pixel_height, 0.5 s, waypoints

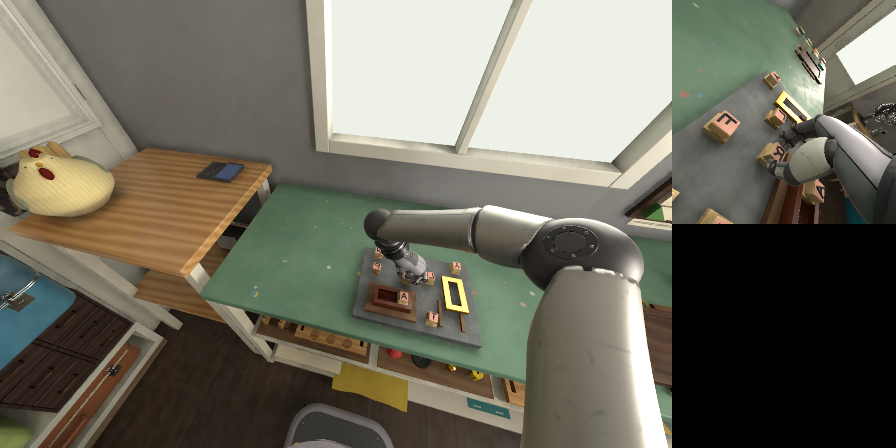R 189 526 313, -1 100 -1, 94 0 -35, 17, tips 13 26 104, 19 56 105, 6 55 104, -8 34 51. Base. Camera 575, 0 72 70, 100 0 0

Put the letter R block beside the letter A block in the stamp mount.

R411264106500500500486t501514496i499493498m500493497r500500497
